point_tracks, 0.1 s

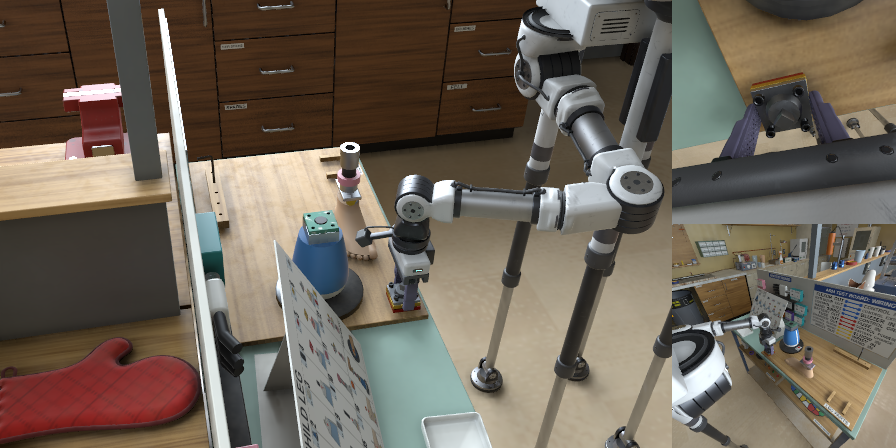R 130 131 1506, -3 78 62, -20 -62 76, 53. Base. Camera 1865, 3 -79 -62
0: (408.8, 243.5, 1.432)
1: (408.4, 305.0, 1.479)
2: (398.1, 278.9, 1.534)
base: (0.000, 0.000, 0.000)

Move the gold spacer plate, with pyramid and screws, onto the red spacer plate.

0: (409.3, 244.2, 1.431)
1: (408.6, 304.7, 1.480)
2: (399.0, 280.5, 1.532)
